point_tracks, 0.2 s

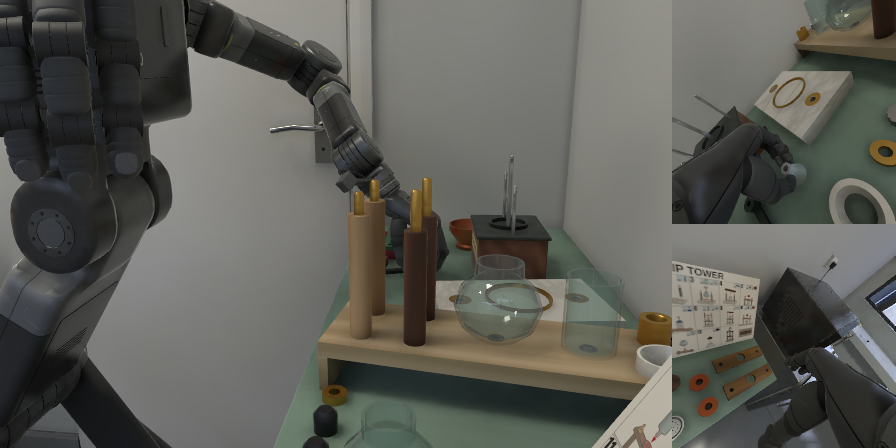R -110 -43 277, 2 96 27, 36 24 -90, 96, tips 15 -12 123, 21 106 124, 4 106 125, -13 107 122, -28 104 102. L 141 78 992, 7 97 24, -91 -3 40, 17, tips 15 -31 124, 23 -63 125, 7 -64 125, -10 -40 66, -22 -39 59. Base. Camera 377, -3 -96 -26
0: (69.0, -149.9, 0.245)
1: (105.3, 123.2, 0.329)
2: (106.4, 147.9, 0.224)
3: (0.015, -0.012, 0.123)
4: (0.021, 0.106, 0.124)
5: (0.004, 0.106, 0.125)
6: (-0.013, 0.107, 0.122)
7: (-0.028, 0.104, 0.102)
10: (413.8, 200.3, 0.964)
11: (406.3, 267.5, 1.000)
12: (427.1, 268.9, 0.985)
13: (0.015, -0.031, 0.124)
14: (0.023, -0.063, 0.125)
15: (0.007, -0.064, 0.125)
16: (-0.010, -0.040, 0.066)
17: (-0.022, -0.039, 0.059)
base: (0.000, 0.000, 0.000)

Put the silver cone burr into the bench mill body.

0: (69.2, -149.8, 0.244)
1: (105.3, 123.4, 0.329)
2: (106.4, 148.3, 0.224)
10: (413.7, 200.6, 0.963)
11: (408.4, 268.0, 0.998)
12: (424.8, 269.1, 0.986)
13: (0.015, -0.034, 0.124)
14: (0.023, -0.058, 0.126)
15: (0.007, -0.058, 0.125)
16: (-0.011, -0.040, 0.066)
17: (-0.020, -0.039, 0.060)
